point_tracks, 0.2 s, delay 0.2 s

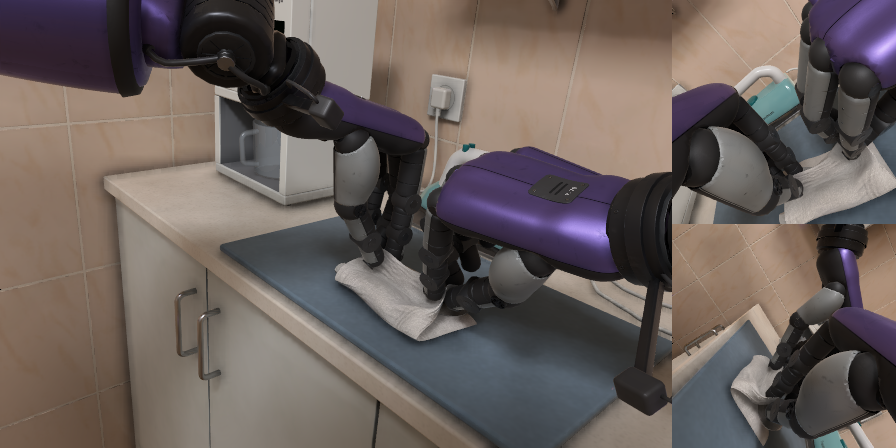R 132 73 648, -14 52 84, -67 -67 31, 0, tips 26 69 218, 37 92 221, 7 88 220, -22 88 213, -48 92 191. L 59 27 722, 9 86 50, -75 38 -53, 0, tips 27 -68 218, 38 -93 221, 7 -93 220, -22 -89 213, -48 -92 192. Camera 1204, 7 -93 -37
0: (486.8, 233.3, 0.547)
1: (455.3, 291.6, 0.645)
2: (442.7, 279.4, 0.651)
3: (0.026, 0.069, 0.218)
4: (0.037, 0.092, 0.221)
5: (0.007, 0.088, 0.220)
6: (-0.022, 0.088, 0.213)
7: (-0.048, 0.092, 0.191)
10: (375.8, 158.4, 0.662)
11: (374.8, 247.0, 0.717)
12: (385.8, 240.8, 0.727)
13: (0.027, -0.068, 0.218)
14: (0.038, -0.093, 0.221)
15: (0.007, -0.093, 0.220)
16: (-0.022, -0.089, 0.213)
17: (-0.048, -0.092, 0.192)

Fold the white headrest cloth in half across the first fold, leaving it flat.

0: (487.0, 233.6, 0.547)
1: (455.6, 291.8, 0.645)
2: (443.0, 279.7, 0.651)
3: (0.029, 0.096, 0.208)
4: (0.035, 0.073, 0.214)
5: (0.008, 0.080, 0.216)
7: (-0.048, 0.093, 0.191)
10: (371.4, 155.8, 0.659)
11: (376.0, 243.2, 0.717)
12: (386.9, 236.1, 0.727)
13: (0.029, -0.095, 0.208)
14: (0.035, -0.074, 0.214)
15: (0.008, -0.086, 0.216)
16: (-0.022, -0.088, 0.213)
